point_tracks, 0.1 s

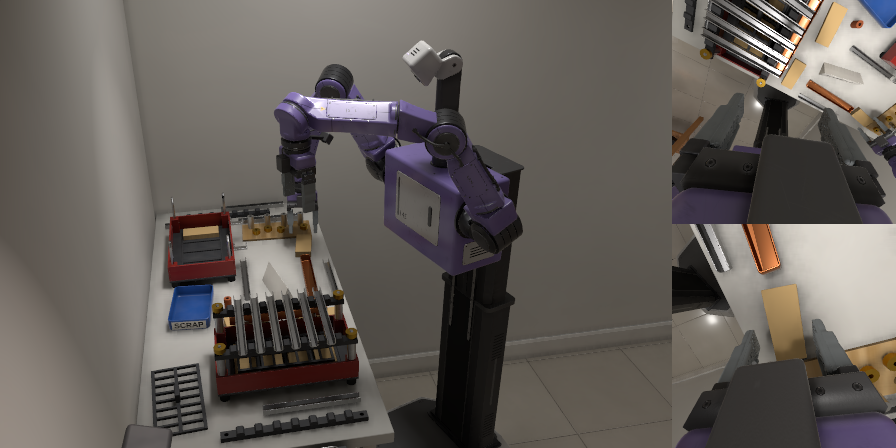R -105 16 2192, 2 98 21, -100 2 0, 67. L -88 -60 1617, 1 89 46, -49 -40 78, 94. Base. Camera 1975, -1 -89 -46
0: (301.2, 190.8, 2.167)
1: (315.8, 227.7, 2.192)
2: (288.6, 228.1, 2.192)
10: (295.7, 149.9, 1.562)
11: (287.1, 188.8, 1.662)
12: (308.6, 206.7, 1.573)
base: (0.000, 0.000, 0.000)

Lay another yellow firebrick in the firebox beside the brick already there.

0: (301.3, 193.0, 2.171)
1: (315.9, 229.8, 2.196)
2: (288.7, 230.2, 2.196)
10: (295.6, 149.9, 1.562)
11: (287.0, 188.9, 1.662)
12: (308.6, 206.8, 1.573)
